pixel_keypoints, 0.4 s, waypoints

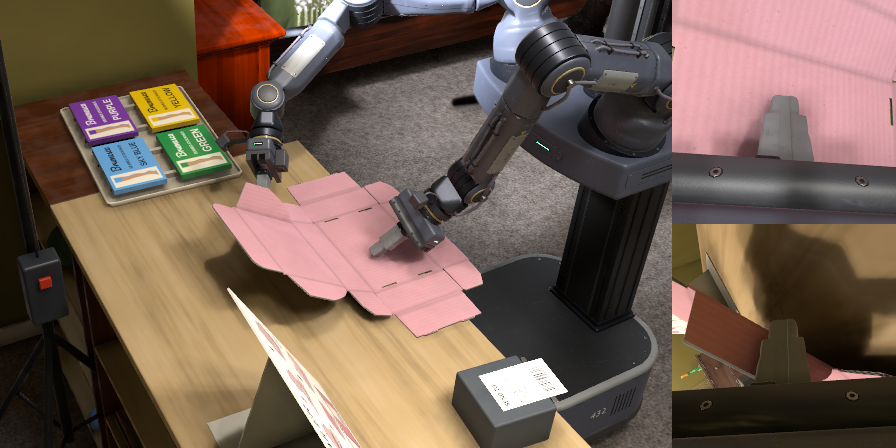R -140 -32 1824, -2 93 -36, 15 36 92, 0. L 79 48 1814, -74 58 34, -44 -80 41, 0. Base. Camera 1870, 4 -79 -61

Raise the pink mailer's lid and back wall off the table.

R439352489448435491452441494 L589484501538531503545548501 B500500500
